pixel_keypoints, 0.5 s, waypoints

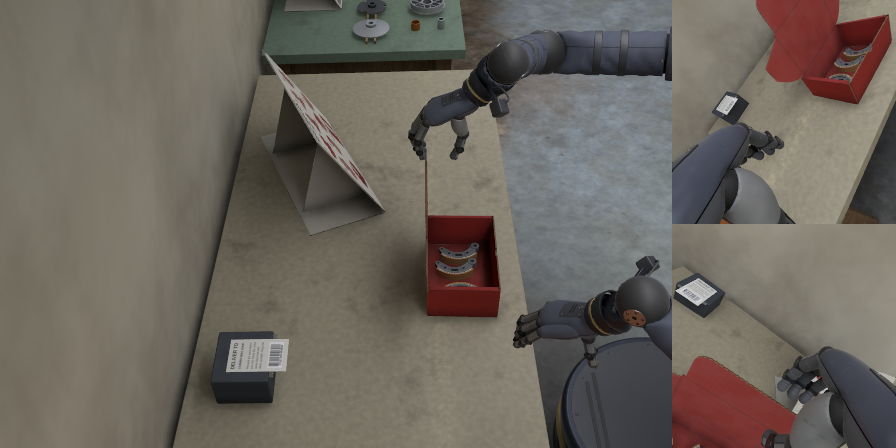R 196 -136 1455, 0 72 70, -100 -6 6, 43, tips 15 18 124, 21 76 125, 4 76 125, -13 77 122, -28 79 109. L 372 205 1269, 7 72 69, 82 35 -45, 96, tips 15 12 123, 21 -105 125, 4 -106 125, -13 -107 122, -28 -103 103. Base. Camera 1251, -7 -72 -69

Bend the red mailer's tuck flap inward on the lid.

R589355532601428528577428530t500507500i500492500m500490500r500487500l500489500 L730612500t500500501i500498500m500500500r500500500l500498500 B500500500
